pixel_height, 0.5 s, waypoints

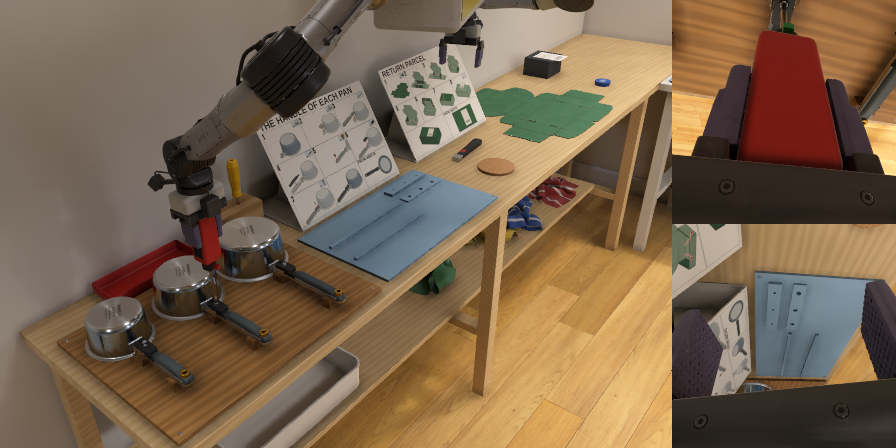R 340 578 1886, -6 99 -13, 91 0 -42, 94. L -289 654 1083, 0 100 0, 64 0 77, 42. Base. Camera 865, -2 51 86, 100 4 0

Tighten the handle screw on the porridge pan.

R460060287500500500500 L203234210500476500490 B500500500
